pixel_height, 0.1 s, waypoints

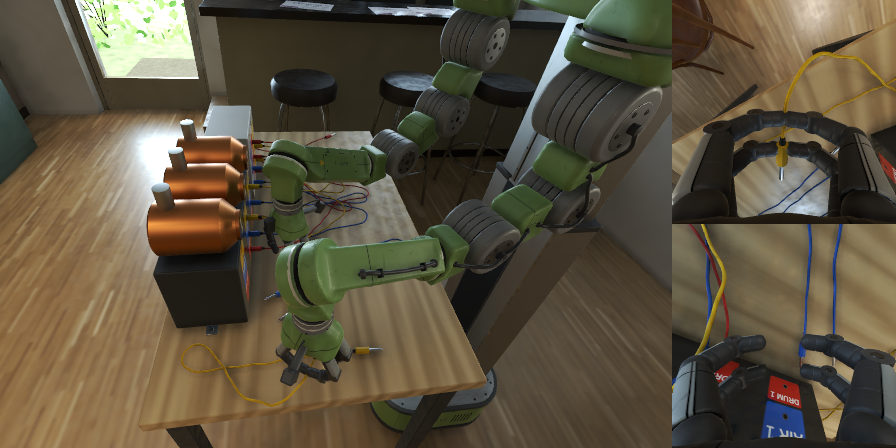R -75 594 551, -2 100 -1, 58 1 -82, 34, tips 18 -25 131, 18 25 130, -18 25 130, -18 -26 131. L -4 579 286, 2 100 3, -93 0 37, 0, tips 18 6 130, 18 -5 130, -18 -13 128, -18 10 128. Base. Camera 672, 4 66 75, 100 -6 0

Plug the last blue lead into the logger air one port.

R288274048500496500499t500500500i500500500m500501500r500502499 L312364094501500500501t500482485i500530474m500529479r500471477 B500500500
